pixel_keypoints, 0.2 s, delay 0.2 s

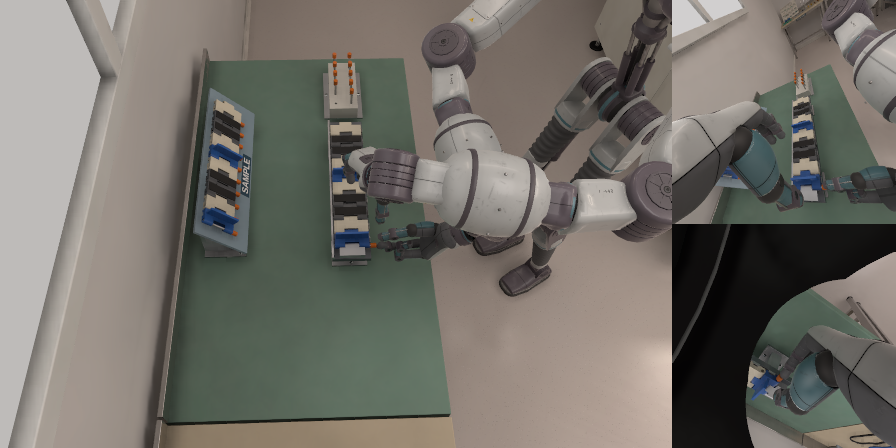R 117 41 1368, -100 3 0, 2 52 85, 9, tips 22 37 153, 23 79 155, 9 54 92. L 69 -62 1231, -1 53 85, 39 78 -48, 94, tips 21 0 153, 30 -115 155, 6 -115 155. Base. Camera 1282, 1 -53 -85

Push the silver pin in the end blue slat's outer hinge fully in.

R594524502544522504543529499t501500500i501501500m500500500 L535403500544488499519423501t500500500m500499500 B500500500
